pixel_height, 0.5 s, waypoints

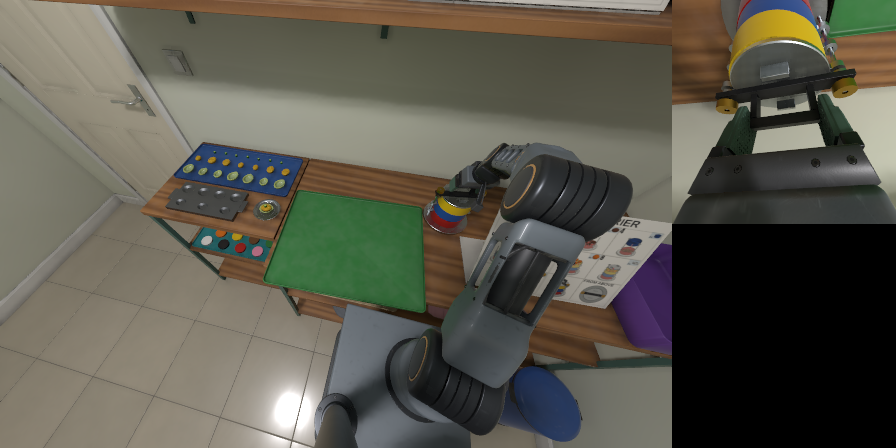R 442 559 540, 3 91 41, -100 0 9, 75. Base. Head 14 55. Camera 743, 0 82 57, 100 0 0

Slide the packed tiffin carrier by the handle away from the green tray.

R466184193501500500490 B500500500
